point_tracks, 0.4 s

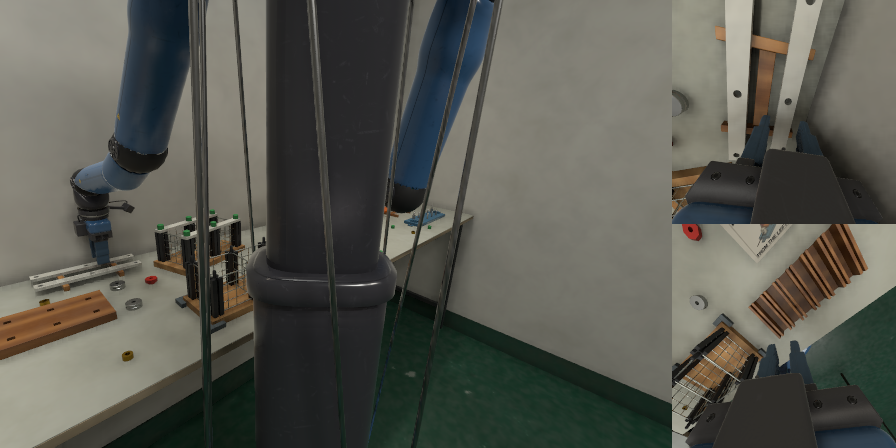R -56 -4 924, -7 95 30, 94 -4 33, 19. L -687 94 888, -15 92 35, -75 -34 56, 39. Base. Camera 439, 7 -95 -30
0: (318.7, 182.6, 0.888)
1: (310.4, 222.0, 0.918)
2: (322.8, 221.6, 0.931)
10: (94.0, 216.9, 0.846)
11: (96.3, 251.2, 0.905)
12: (102.7, 259.3, 0.871)
base: (0.000, 0.000, 0.000)

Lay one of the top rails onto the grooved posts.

0: (318.7, 182.7, 0.888)
1: (310.4, 222.1, 0.918)
2: (322.8, 221.6, 0.931)
10: (94.3, 221.8, 0.849)
11: (98.8, 258.2, 0.898)
12: (101.1, 261.1, 0.886)
